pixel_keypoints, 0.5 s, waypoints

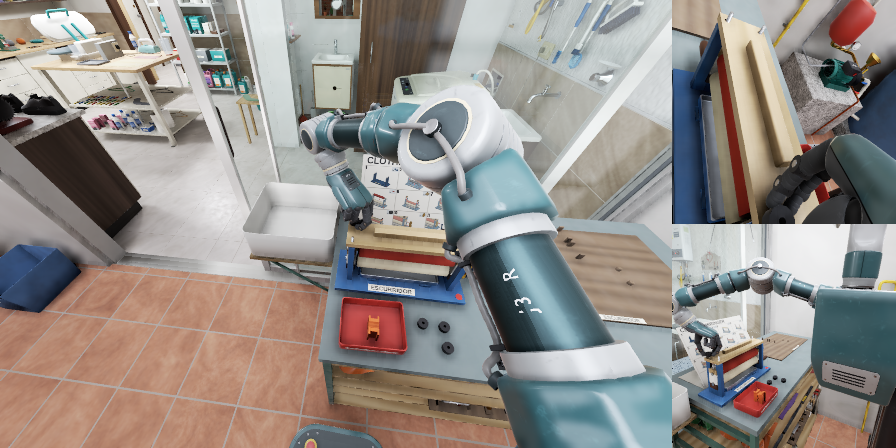R 50 -11 597, 0 69 72, 69 53 -50, 19, tips 15 28 124, 24 60 125, 6 64 126, -10 43 56, -22 42 51. Base. Camera 623, 0 -69 -72

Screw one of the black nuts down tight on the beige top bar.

R522434500509493481527492518t499496499i500504500m500505500r500500499l501499500 B500500500
